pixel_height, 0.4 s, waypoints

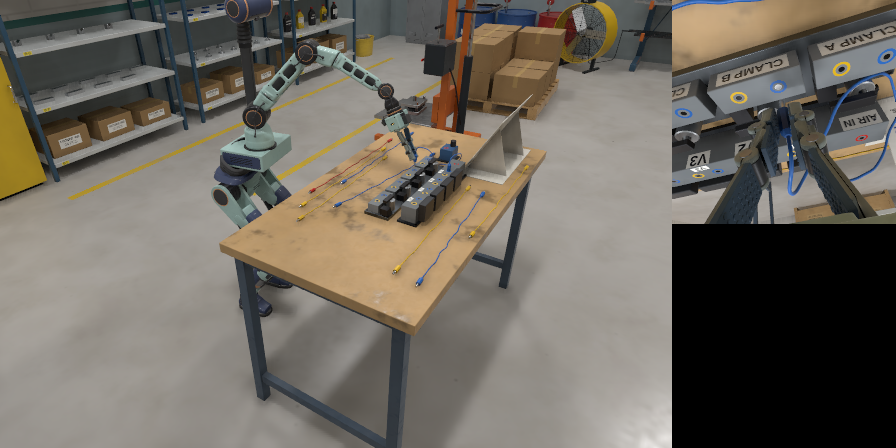R 301 828 1860, 40 87 -29, 58 1 81, 13. Base. Camera 944, -1 53 85, 100 2 0

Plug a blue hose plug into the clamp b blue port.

R411157101500499500487
